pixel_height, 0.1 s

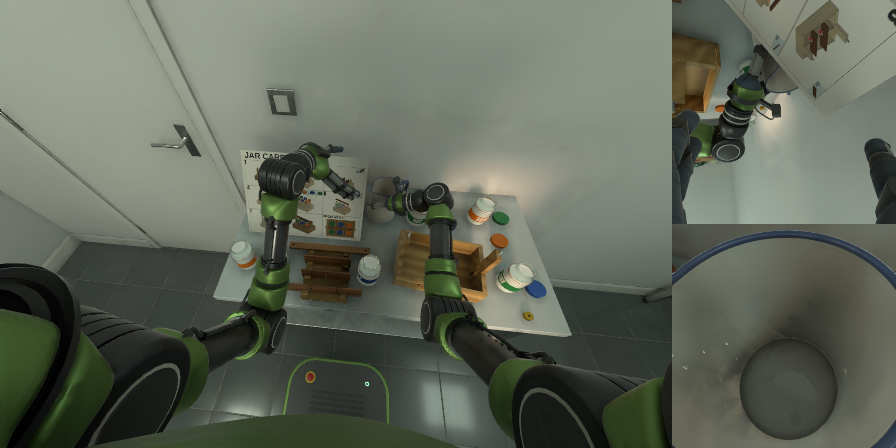R 179 709 598, -26 68 68, 93 -1 37, 98, tips 0 -57 144, 12 56 147, -12 58 147. L 27 480 507, 68 63 37, -24 -29 93, 126, tips 0 75 145, 12 -74 147, -12 -74 147. Base. Head 6 55. Camera 788, 0 82 57, 100 0 0

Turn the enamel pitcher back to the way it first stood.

R383199078500500500508t500494500i500506500m500506500 L345170308 B500500500
